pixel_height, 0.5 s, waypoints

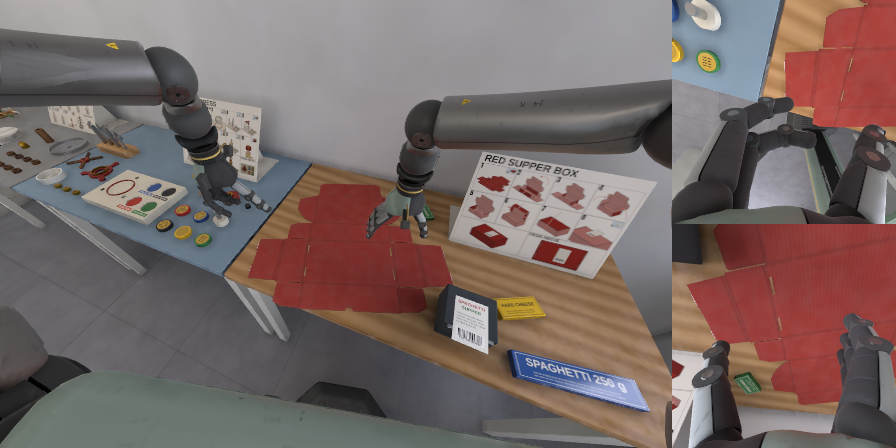R 168 480 402, 0 100 -1, -99 0 14, 126, tips 0 -75 145, 23 74 147, 0 74 147, -23 74 147. L -272 413 425, 0 100 0, 99 0 -14, 58, tips 0 98 131, 23 1 140, 0 22 114, -23 1 140. Base. Camera 632, 0 75 66, 100 0 0

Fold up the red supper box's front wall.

R396230153500500500500 L231207221500500500501t500499500i500500500m500500490r500500500 B515504532
